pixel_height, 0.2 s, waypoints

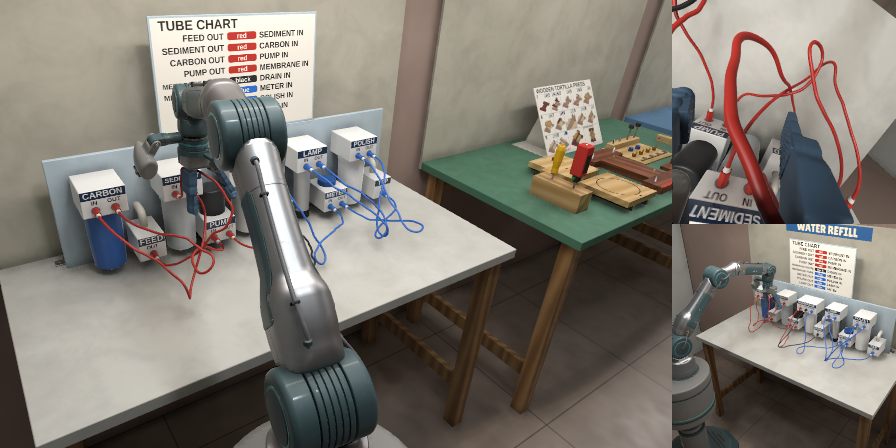R -299 572 1069, -4 100 -8, -74 -8 -67, 90. Base. Camera 796, 3 49 87, 100 -6 0

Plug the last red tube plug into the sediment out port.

R188215217490486501500 B500500500
